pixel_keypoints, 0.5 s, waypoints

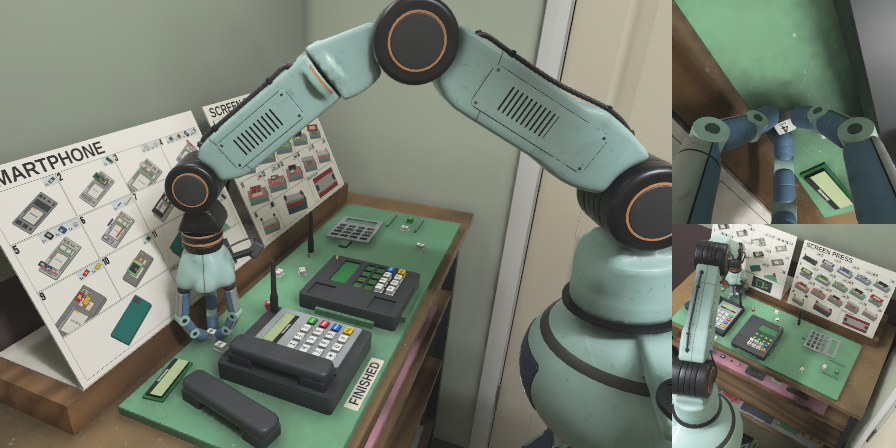R -200 168 822, -2 91 41, 18 41 -89, 14, tips 0 -14 147, 13 8 147, -14 8 147. Base. Camera 526, 2 -91 -41

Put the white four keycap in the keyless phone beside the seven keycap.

R368540490375634483374645498t500503498i497498498m503498498
